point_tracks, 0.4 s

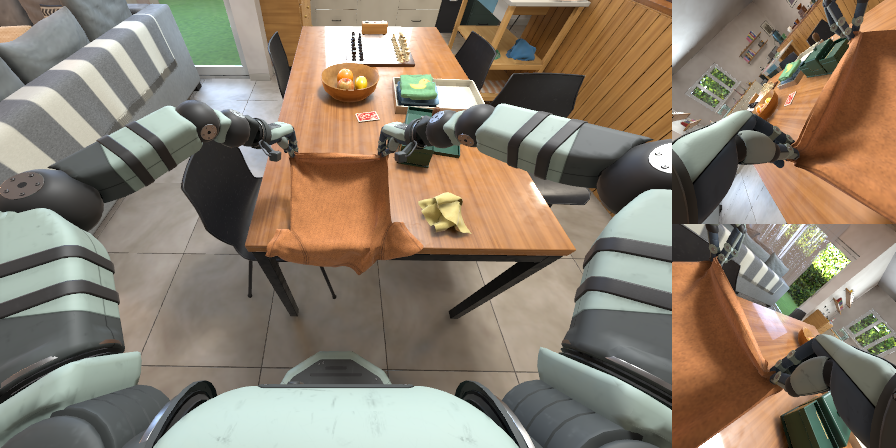R 128 -196 659, -19 39 90, -46 -85 27, 0, tips 12 35 104, 18 42 105, 3 41 106, -11 39 102. L -119 -197 661, 19 40 90, -47 84 -27, 0, tips 13 -36 105, 19 -45 106, 3 -39 105, -10 -38 102. Base. Head 0 55. Camera 1322, 0 -57 -82
0: (400.7, 116.8, 0.551)
1: (383.6, 154.1, 0.656)
2: (379.9, 148.5, 0.662)
3: (0.012, 0.035, 0.104)
4: (0.018, 0.042, 0.105)
5: (0.003, 0.041, 0.106)
6: (-0.011, 0.039, 0.102)
10: (273.2, 116.4, 0.553)
11: (289.7, 153.9, 0.658)
12: (293.4, 148.4, 0.664)
13: (0.013, -0.036, 0.105)
14: (0.019, -0.045, 0.106)
15: (0.003, -0.039, 0.105)
16: (-0.010, -0.038, 0.102)
base: (0.000, 0.000, 0.000)
head: (0.000, 0.961)

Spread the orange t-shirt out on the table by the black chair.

0: (400.4, 116.8, 0.553)
1: (383.5, 154.1, 0.659)
2: (379.7, 148.5, 0.664)
3: (0.017, 0.068, 0.084)
4: (0.015, 0.019, 0.092)
5: (0.005, 0.028, 0.098)
10: (273.5, 116.6, 0.556)
11: (289.9, 153.9, 0.661)
12: (293.6, 148.4, 0.666)
13: (0.018, -0.077, 0.081)
14: (0.015, -0.017, 0.092)
15: (0.005, -0.027, 0.098)
base: (0.053, 0.000, 0.000)
